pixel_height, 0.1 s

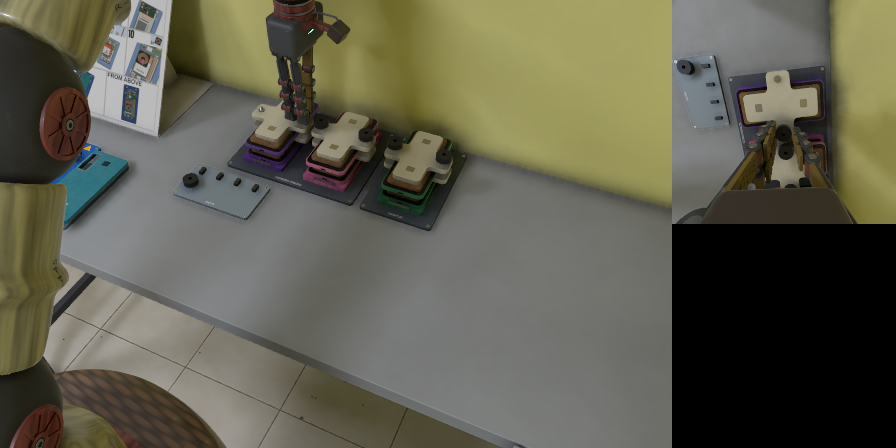R -73 651 886, 0 100 0, 49 0 87, 25. Base. Camera 744, -2 73 68, 100 2 0

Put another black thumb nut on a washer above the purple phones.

R301106091500500500514 B500500500
